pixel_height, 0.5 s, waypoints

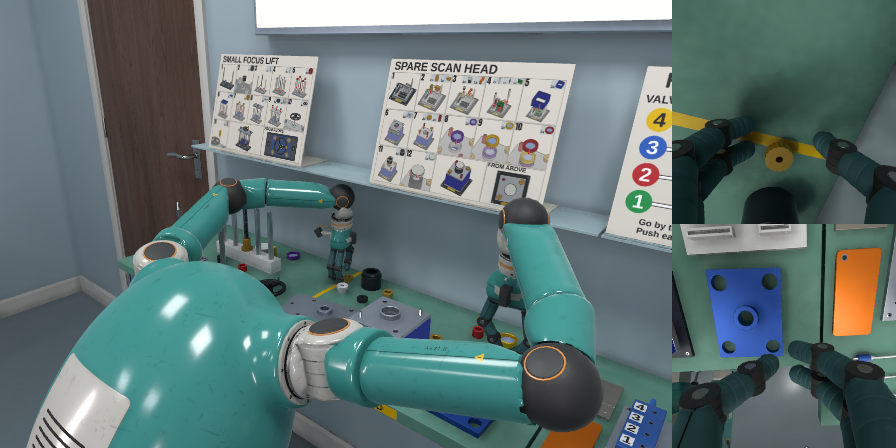R 295 494 741, 0 100 1, 76 0 -65, 7, tips 0 -13 146, 12 12 147, -12 12 147. L 22 627 1328, 2 99 10, 42 -10 90, 48, tips 0 33 145, 12 -32 146, -12 -32 146. Base. Camera 651, 0 34 94, 100 0 0

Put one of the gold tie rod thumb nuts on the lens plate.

R505347157500500500501t500500500i500499500m500500500 L350270028488500501499t500500500i500500500m500501500 B500500500
